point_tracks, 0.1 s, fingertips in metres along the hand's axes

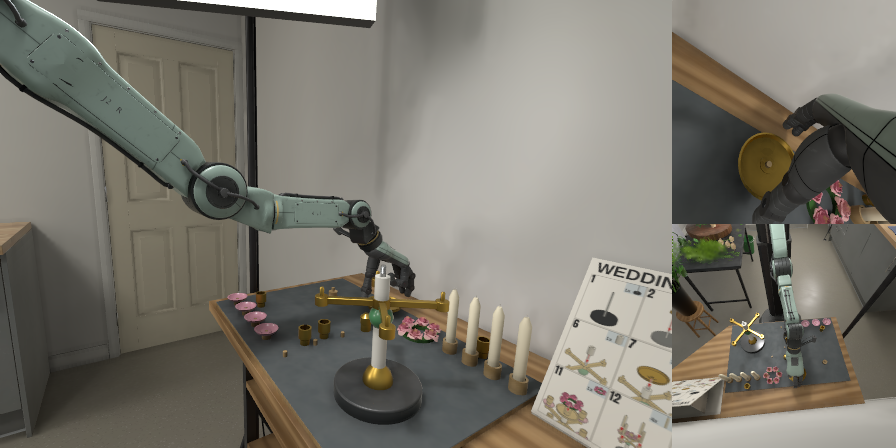R 137 192 965, -2 98 18, 89 -6 46, 115, tips 19 -13 148, 31 126 149, 8 126 150, -13 48 80. Base. Camera 1277, 3 -98 -18
0: (386.5, 250.2, 0.944)
1: (363.6, 296.1, 0.934)
2: (403.8, 288.7, 0.996)
3 thumb: (0.019, -0.013, 0.148)
4 index: (0.031, 0.126, 0.149)
5 middle: (0.008, 0.126, 0.150)
6 ring: (-0.013, 0.048, 0.080)
base: (0.000, 0.000, 0.000)

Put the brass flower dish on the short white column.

0: (385.8, 256.0, 0.950)
1: (362.9, 301.4, 0.940)
2: (402.6, 294.0, 1.002)
4 index: (0.031, 0.123, 0.149)
5 middle: (0.008, 0.125, 0.150)
